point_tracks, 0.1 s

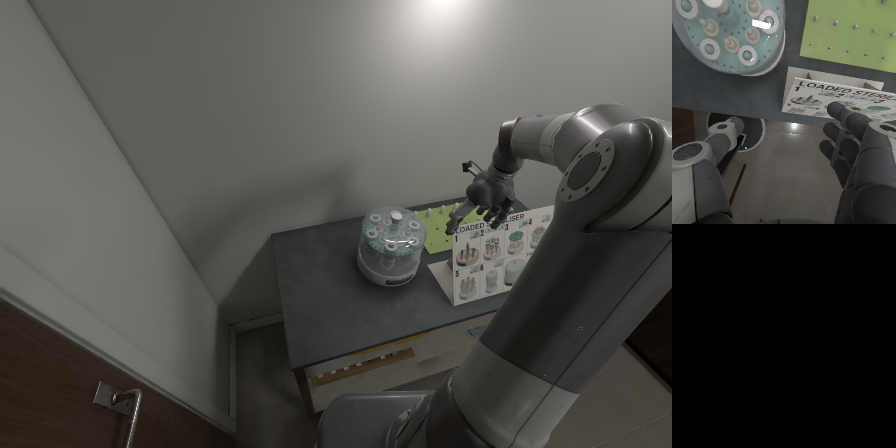R 393 -5 786, -1 64 77, 93 -28 24, 110, tips 0 -68 176, 30 65 179, 0 66 178, -30 65 178. Base. Camera 905, 0 -71 -70
0: (487.8, 191.1, 0.694)
1: (451.3, 227.5, 0.771)
2: (487.4, 215.2, 0.802)
3: (0.000, -0.068, 0.176)
4: (0.030, 0.065, 0.179)
5: (0.000, 0.066, 0.178)
6: (-0.030, 0.065, 0.178)
base: (0.000, 0.000, 0.000)

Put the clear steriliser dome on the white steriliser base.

done
